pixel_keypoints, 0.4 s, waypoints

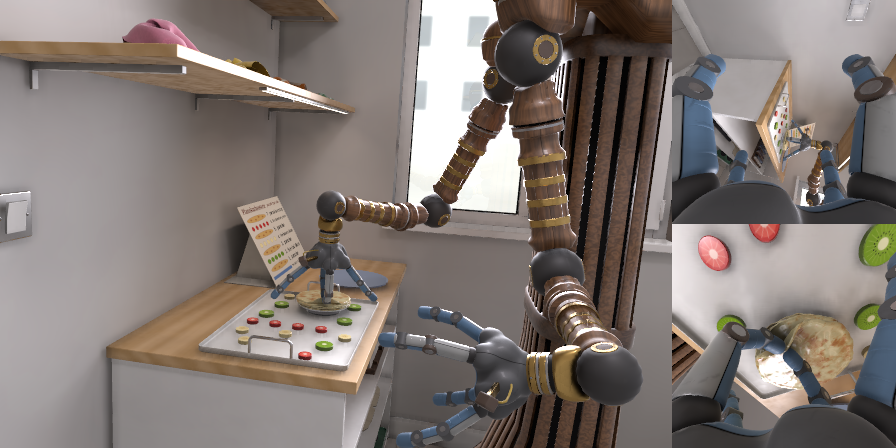R -31 222 1574, -6 97 23, -13 -24 96, 3, tips 0 -11 163, 145 0 157, 0 12 163, -141 0 162. L 133 241 890, -85 13 52, -48 -61 -63, 195, tips 0 110 179, 110 0 179, 0 -110 179, -110 0 179. Base. Camera 512, 5 -99 -16

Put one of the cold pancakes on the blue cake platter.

R491553497489614499488611494t500506500i500500500m500493501r495500496 L652720500553672500603759500m500500500 B500500500
